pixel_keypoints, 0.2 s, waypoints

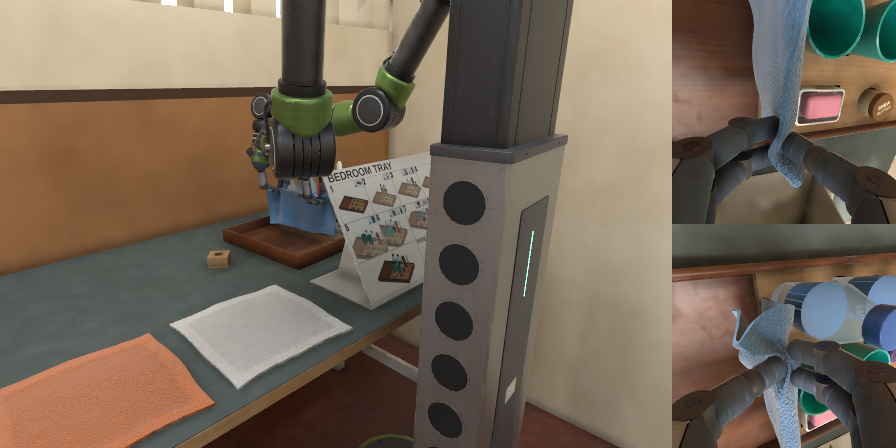R -171 -104 1310, 27 78 57, 61 -60 53, 1, tips 0 -7 142, 12 11 145, -12 11 145. L -44 -71 1203, 27 77 57, 61 -60 52, 0, tips 0 7 142, 12 -10 144, -12 -10 144. Base. Camera 448, 0 -95 -31

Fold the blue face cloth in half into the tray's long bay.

R428395500441448502443445498t500515492i500486494m500486493 L470404500485457500481463500t500486493i500512495m500512496 B500500500
